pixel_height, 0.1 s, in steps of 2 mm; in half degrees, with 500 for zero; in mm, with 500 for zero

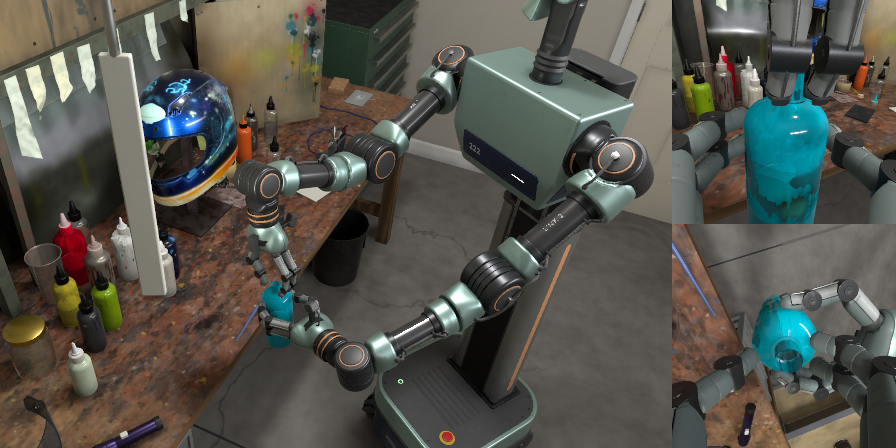R -65 854 871, 15 98 -15, 79 -21 -58, 41, tips 0 -30 145, 12 29 147, -12 29 147. L -55 899 859, -66 10 74, 75 0 66, 55, tips 0 37 145, 12 -34 146, -12 -34 146. Camera 1845, 5 62 78, 100 -7 0

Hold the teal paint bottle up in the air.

R272277502500500500509t500496500i500504500m500505500 L277302473500500500485t500472492i500522494m500522494
